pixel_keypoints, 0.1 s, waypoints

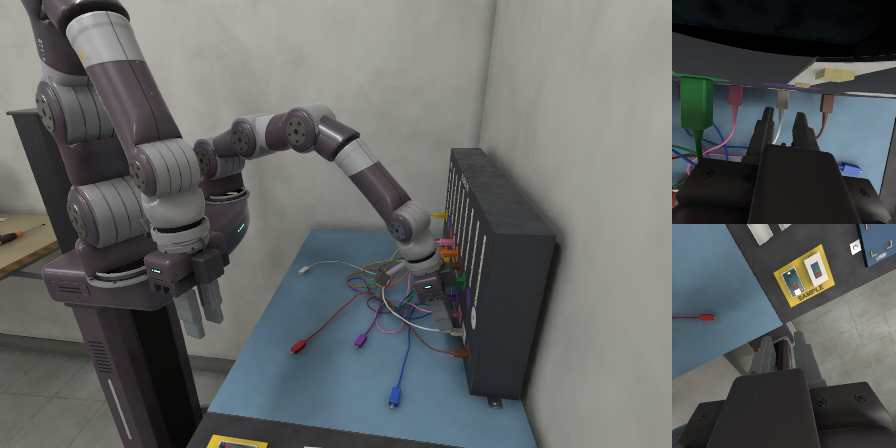R -190 139 529, 7 93 37, -46 36 -81, 26. L 221 192 749, 39 88 27, -26 39 -89, 26. Base. Camera 562, -3 -92 -40

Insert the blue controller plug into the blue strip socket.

R350529500 L587563496604649493606629492 B500500500
